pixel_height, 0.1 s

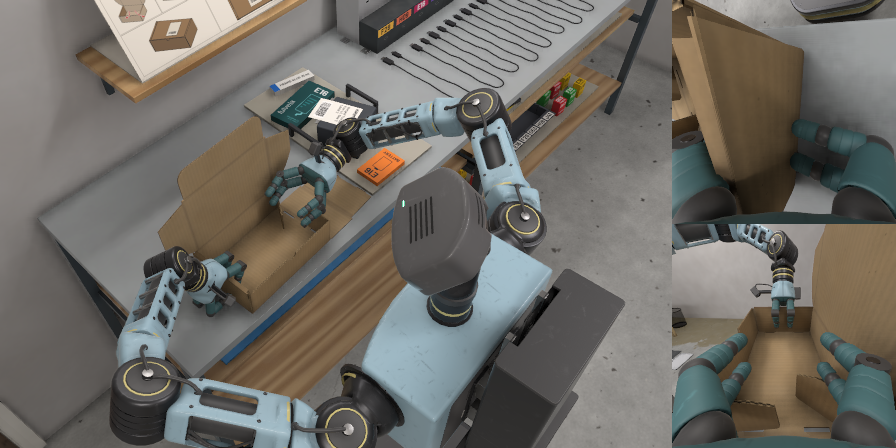R -138 1028 878, -63 18 -75, -77 0 64, 76, tips 19 -46 131, 19 46 131, -19 46 131, -19 -46 132. L -262 1113 729, 32 87 38, -56 49 -66, 13, tips 19 14 107, 19 -15 108, -19 -15 107, -19 13 106. Base. Camera 1122, -3 78 63, 100 3 0

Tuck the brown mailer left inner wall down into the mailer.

R287208085499500501499t500501500i500500500m500500501r500500499 L230286009495500503502t500502500i500498500m500498500r500502500 B500500500
